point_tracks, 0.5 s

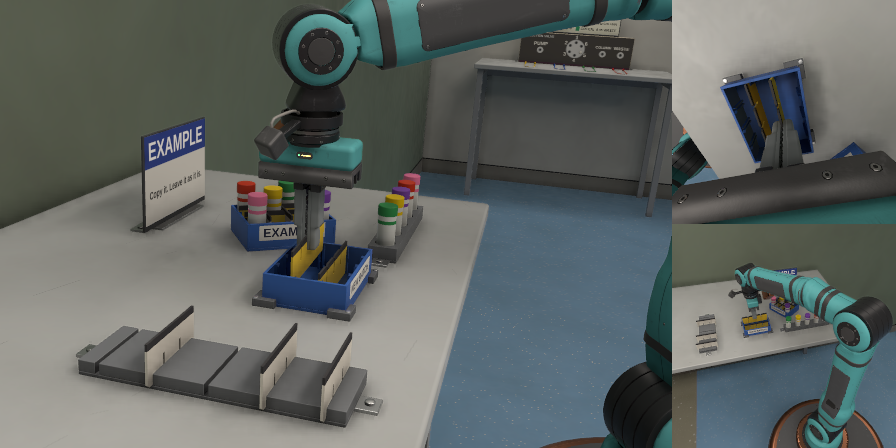R -33 16 875, -4 94 34, -96 -13 24, 1. Camera 342, 6 -95 -29
0: (310.4, 138.0, 0.834)
1: (315.9, 237.7, 0.873)
2: (298.9, 235.4, 0.878)

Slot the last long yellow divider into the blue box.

0: (311.5, 159.4, 0.850)
1: (315.2, 258.1, 0.883)
2: (299.1, 255.8, 0.887)
